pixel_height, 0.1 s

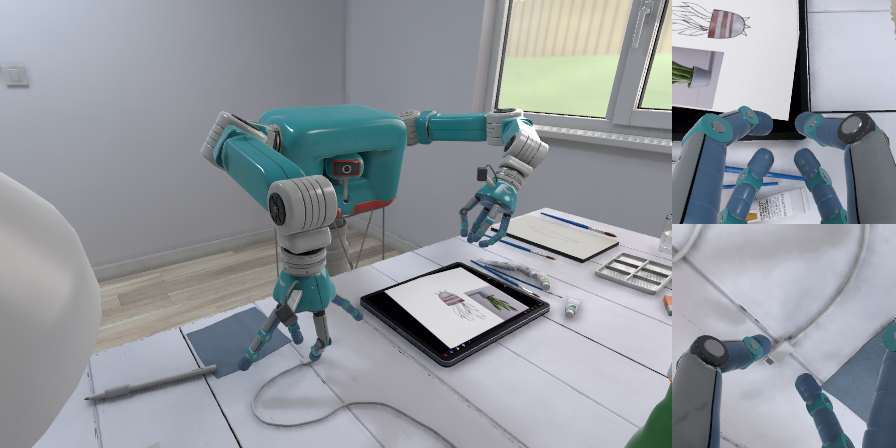R -43 370 475, 0 100 0, -58 0 81, 29, tips 0 -21 123, 95 0 110, 0 21 123, -96 0 108. L 294 326 774, -51 79 -34, -85 -43 29, 27, tips 0 20 123, 20 0 123, 0 -20 123, -20 0 123. Camera 403, 0 36 93, 100 0 0

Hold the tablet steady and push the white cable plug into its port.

R305345029500501500500t500500500i502500499m500500500r499500499 L473236077500500500501t500500500i500500500m500500500r500500500
